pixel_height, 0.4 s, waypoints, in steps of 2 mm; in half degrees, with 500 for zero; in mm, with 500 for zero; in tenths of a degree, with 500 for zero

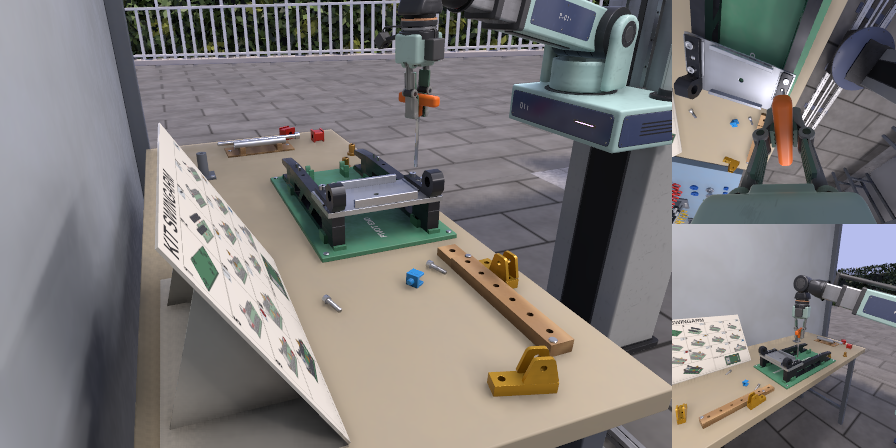R 147 208 944, 1 100 -2, 75 0 66, 16. Base. Camera 1237, -1 43 91, 100 3 0

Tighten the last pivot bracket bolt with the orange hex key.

R423111515500471500484 B500500500
